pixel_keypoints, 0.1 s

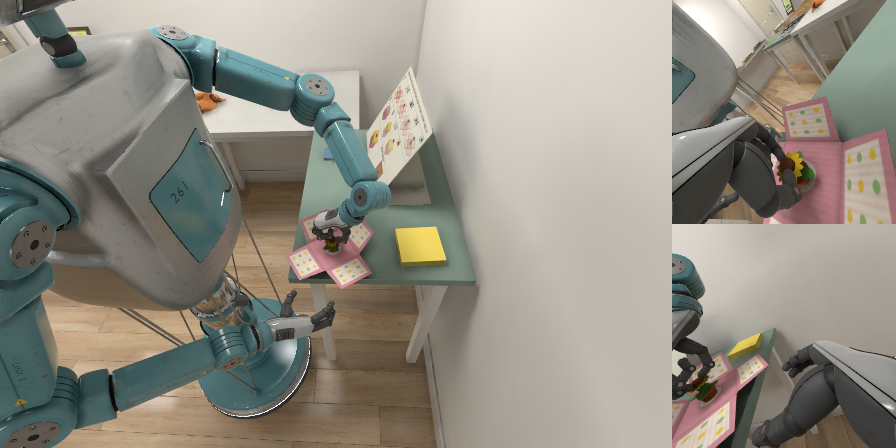R -61 191 762, 30 -38 88, 94 25 -22, 85, tips 15 -3 124, 21 97 125, 4 97 125. L -13 49 844, 4 69 72, 97 15 -20, 8, tips 18 -30 107, 18 -61 108, 6 -44 65. Base. Camera 715, -6 -66 -75

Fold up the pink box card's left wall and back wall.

R454662501t500500500i500500500m500499500 L495468517498522503492520502t500497498i501506498m500500501 B500500500
